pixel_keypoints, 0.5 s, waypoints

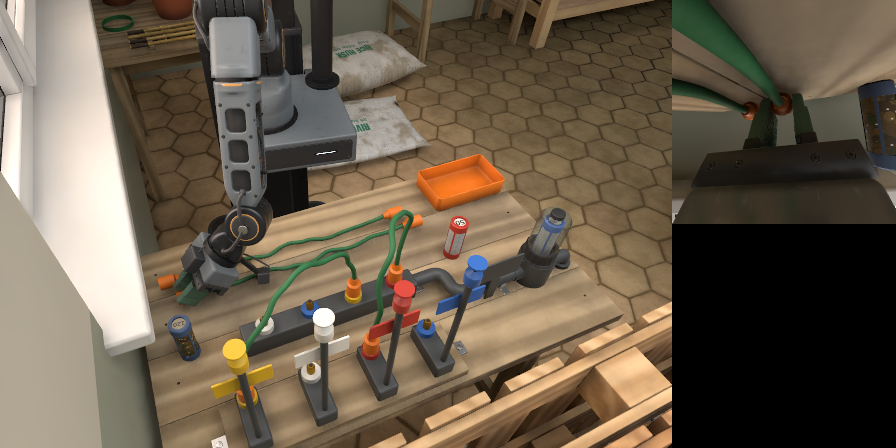R -267 122 879, -65 69 33, 40 67 -62, 22. Base. Camera 752, 1 -68 -73

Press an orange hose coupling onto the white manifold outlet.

R388511454353578460355591473
